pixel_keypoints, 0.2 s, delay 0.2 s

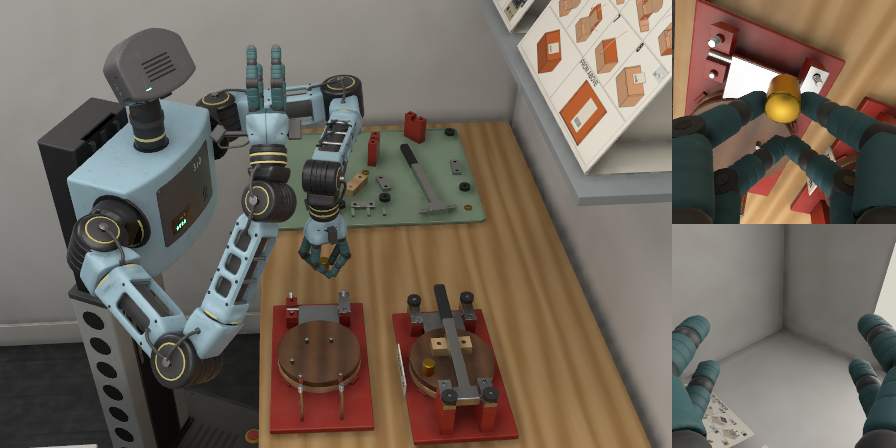R -110 -256 1283, -2 -100 4, 1 -4 -100, 99, tips 19 -58 131, 19 58 131, -19 58 131, -19 -58 131. L -18 90 1687, 4 82 58, 92 -25 30, 17, tips 19 16 130, 19 -17 131, -19 -3 130, -19 6 131. Base. Camera 1282, 0 -78 -63

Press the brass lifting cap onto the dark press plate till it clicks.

R431371499433273501426245498t500500500i500500500m500499500 L465556436474626438464631439t500481491i500533482m500531477r500469478 B500500500
